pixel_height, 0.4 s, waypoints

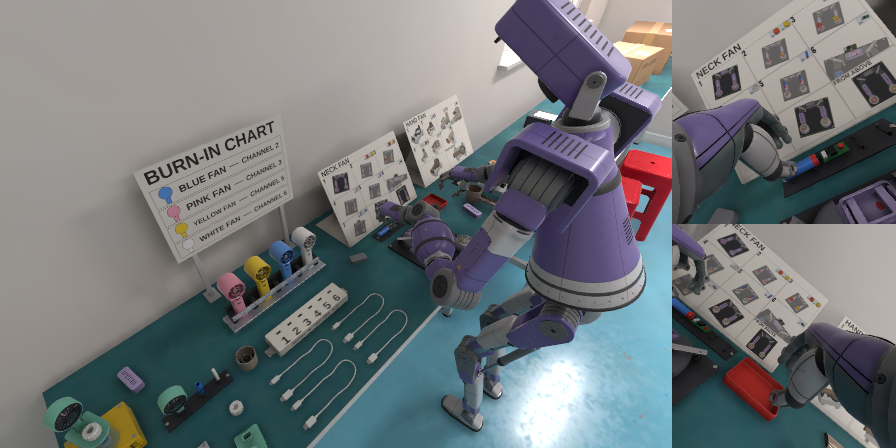R 399 789 1097, -28 92 26, -75 -38 54, 42, tips 15 18 125, 24 75 125, 6 75 125, -10 40 67. L 150 832 971, -19 93 30, 67 35 -66, 28, tips 15 -25 125, 24 -68 126, 6 -69 125, -10 -40 66. Base. Camera 899, -3 65 76, 100 5 0

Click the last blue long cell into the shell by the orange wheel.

R447189111500500500501t500500500i500500500m500500500r500500500 L384227029465499478499t500499499i500500500m500500500r500500500 B500500500
